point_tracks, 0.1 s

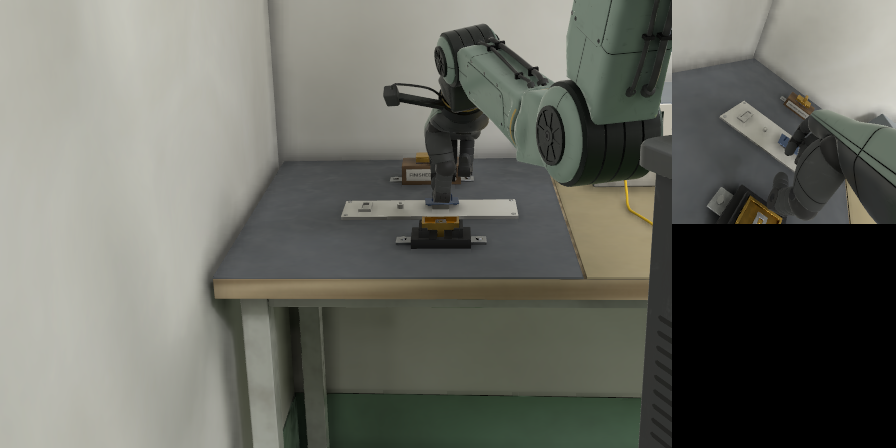R 153 -39 1421, -2 95 32, 5 -32 95, 18, tips 22 30 129, 23 82 131, 8 53 89, -13 48 79. Camera 1300, -5 -94 -33
0: (442.7, 117.1, 1.382)
1: (439.1, 200.5, 1.403)
2: (437.8, 192.9, 1.439)
3: (0.022, 0.030, 0.129)
4: (0.023, 0.082, 0.131)
5: (0.008, 0.053, 0.089)
6: (-0.013, 0.048, 0.079)

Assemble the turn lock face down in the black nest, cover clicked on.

0: (440.5, 112.5, 1.417)
1: (439.6, 194.0, 1.438)
2: (438.6, 186.6, 1.474)
3: (0.022, 0.029, 0.129)
